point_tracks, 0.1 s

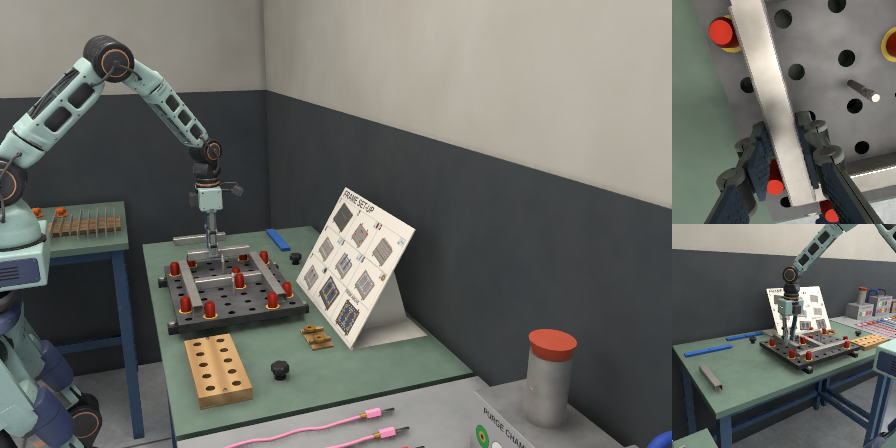R -351 69 1700, 1 96 29, 34 27 -90, 24. Base. Camera 1454, -1 -96 -29
0: (208.4, 206.4, 1.665)
1: (210.1, 244.8, 1.720)
2: (212.5, 249.6, 1.680)
base: (0.000, 0.000, 0.000)

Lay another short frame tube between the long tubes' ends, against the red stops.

0: (208.6, 211.3, 1.669)
1: (211.0, 250.8, 1.713)
2: (212.1, 253.0, 1.695)
